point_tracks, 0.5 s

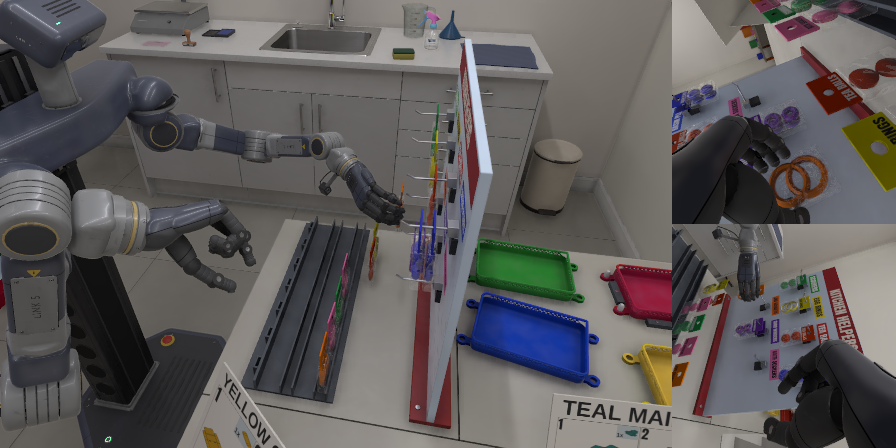R -129 60 594, 60 70 39, 47 -70 55, 16, tips 15 25 125, 15 68 126, 7 44 74, -10 41 66, -21 39 60. L 140 -31 1051, 91 40 8, 19 -60 78, 53, tips 15 -11 125, 21 -80 125, 4 -79 125, -12 -78 122, -27 -78 109. Base. Camera 788, 0 -80 -60
0: (168.9, 202.6, 0.548)
1: (228.3, 279.3, 0.584)
2: (244.4, 258.5, 0.604)
3: (0.015, 0.025, 0.125)
4: (0.015, 0.068, 0.126)
5: (0.007, 0.044, 0.074)
6: (-0.010, 0.041, 0.066)
7: (-0.021, 0.039, 0.060)
10: (348.1, 188.7, 1.042)
11: (396.7, 200.7, 1.080)
12: (394.0, 218.9, 1.023)
13: (0.015, -0.011, 0.125)
14: (0.021, -0.080, 0.125)
15: (0.004, -0.079, 0.125)
16: (-0.012, -0.078, 0.122)
17: (-0.027, -0.078, 0.109)
base: (0.000, 0.000, 0.000)

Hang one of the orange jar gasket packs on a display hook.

0: (169.0, 202.7, 0.548)
1: (228.4, 279.3, 0.584)
2: (244.4, 258.6, 0.604)
3: (0.015, 0.024, 0.125)
7: (-0.021, 0.039, 0.059)
10: (360.3, 194.7, 1.042)
11: (408.6, 206.9, 1.074)
12: (407.2, 222.0, 1.029)
13: (0.014, -0.014, 0.125)
14: (0.021, -0.079, 0.125)
15: (0.004, -0.078, 0.125)
17: (-0.027, -0.077, 0.109)
